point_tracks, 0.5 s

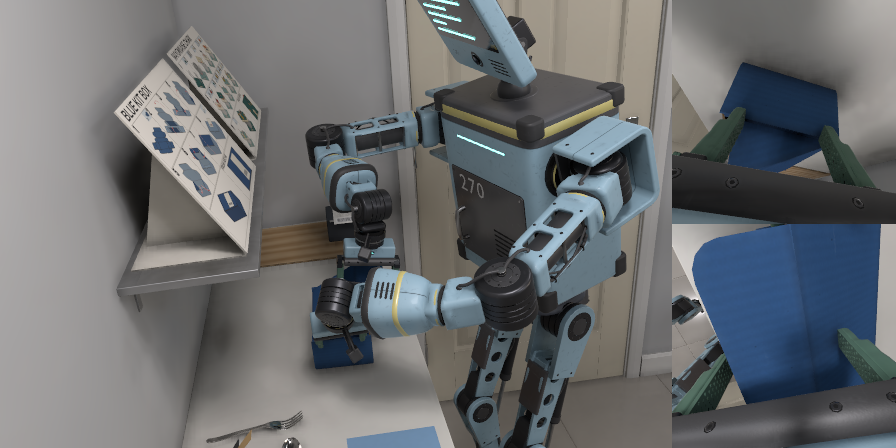R 70 150 1451, -3 91 42, -100 -1 -6, 110. L 11 246 1357, 5 49 87, -99 16 -3, 80. Base. Camera 1759, -11 -90 -43
0: (368.4, 241.6, 1.400)
1: (393.6, 288.2, 1.455)
2: (337.5, 288.3, 1.447)
10: (337.5, 317.6, 1.252)
11: (317.1, 341.4, 1.355)
12: (362.9, 333.7, 1.358)
base: (0.000, 0.000, 0.000)

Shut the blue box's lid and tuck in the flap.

0: (350.1, 241.1, 1.397)
1: (385.7, 283.3, 1.444)
2: (329.6, 291.2, 1.451)
10: (339.6, 321.6, 1.260)
11: (318.1, 345.6, 1.361)
12: (363.8, 338.8, 1.366)
